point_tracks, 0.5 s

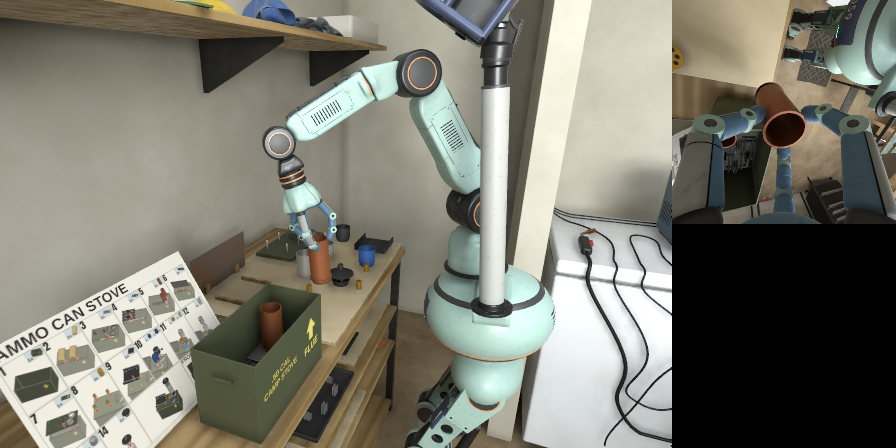R -45 41 1020, 33 89 31, 76 -6 -65, 45, tips 0 -32 146, 27 15 146, -26 15 146. Base. Camera 659, 0 -94 -34
0: (298.5, 194.9, 0.983)
1: (306.7, 240.4, 1.041)
2: (326.3, 239.6, 0.999)
3: (0.000, -0.032, 0.146)
4: (0.027, 0.015, 0.146)
5: (-0.026, 0.015, 0.146)
base: (0.000, 0.000, 0.000)

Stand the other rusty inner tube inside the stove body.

0: (270.1, 192.7, 0.857)
1: (282.6, 243.0, 0.917)
2: (302.9, 239.4, 0.897)
3: (0.000, -0.020, 0.142)
4: (0.010, 0.007, 0.139)
5: (-0.009, 0.006, 0.139)
